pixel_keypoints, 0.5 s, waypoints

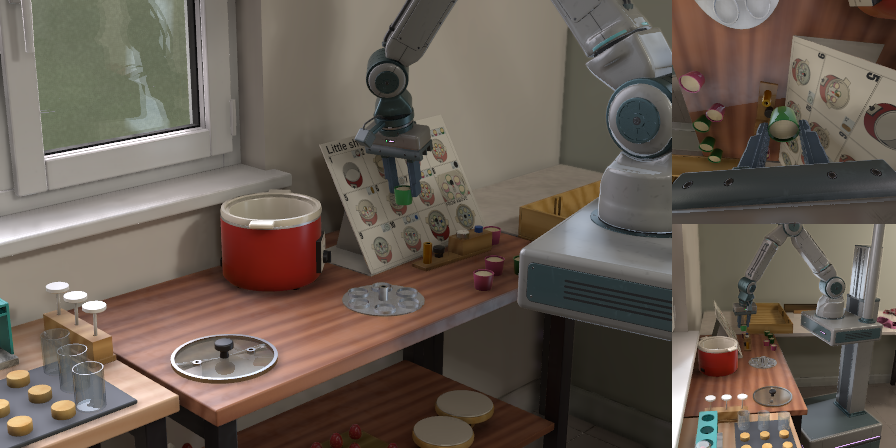R 123 -66 1866, 16 84 52, -83 -16 53, 34. Base. Camera 1343, -1 -95 -31

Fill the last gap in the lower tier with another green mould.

R492342484512433490486430483 B500500500
